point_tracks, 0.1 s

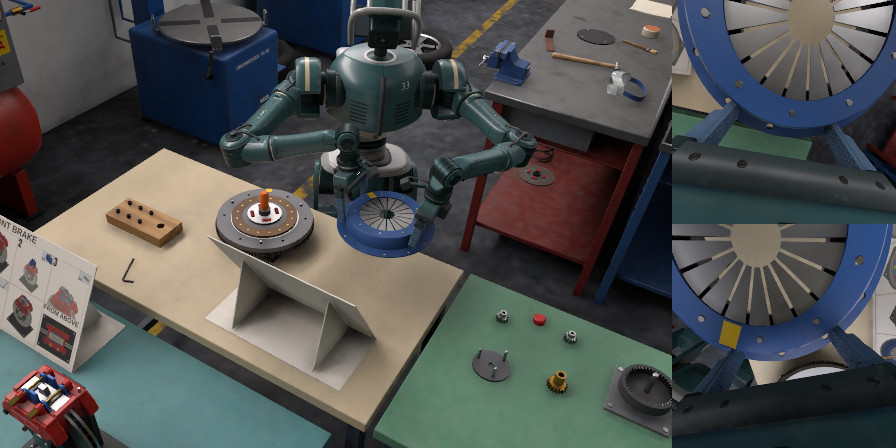R 49 -54 1757, 9 82 57, -51 52 -68, 110. L 230 15 1680, -19 69 70, 47 -56 68, 110. Base. Camera 1277, 5 -77 -63
0: (349.2, 166.4, 1.689)
1: (363.6, 192.3, 1.801)
2: (340.6, 215.7, 1.713)
10: (434.6, 196.3, 1.596)
11: (429.9, 215.2, 1.725)
12: (411.4, 242.7, 1.636)
base: (0.000, 0.000, 0.000)

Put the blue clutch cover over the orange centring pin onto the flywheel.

0: (351.7, 162.6, 1.680)
1: (369.2, 189.6, 1.786)
2: (346.5, 213.0, 1.698)
10: (429.8, 190.7, 1.596)
11: (423.1, 209.3, 1.725)
12: (403.1, 235.2, 1.636)
